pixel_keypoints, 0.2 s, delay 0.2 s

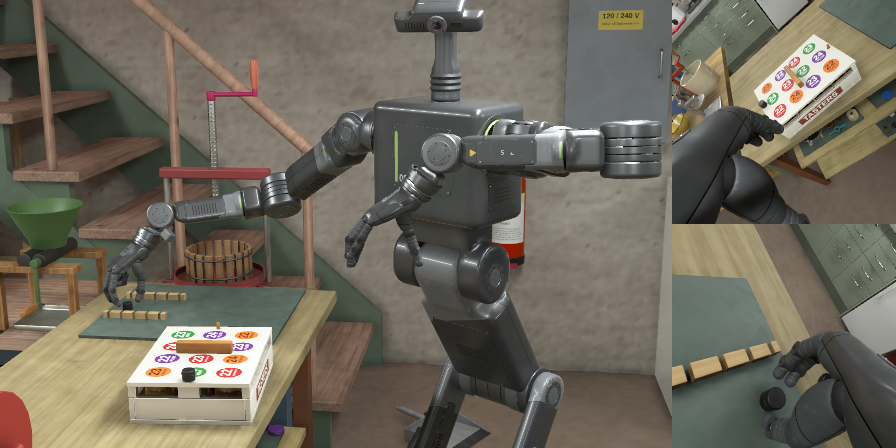R -516 186 2299, 2 97 23, -87 13 -48, 37, tips 15 20 125, 24 73 126, 6 73 126, -10 40 66, -21 39 59. L 89 63 1666, 2 97 23, 98 2 -17, 96, tips 15 12 123, 21 -106 124, 4 -106 125, -13 -107 122, -28 -104 102. Base. Camera 740, -2 -97 -23

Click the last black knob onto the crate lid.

R289546501302613500283619502t500500500i500500500m500500500r500500500l501500500 L548453500581552500517550500 B500500500
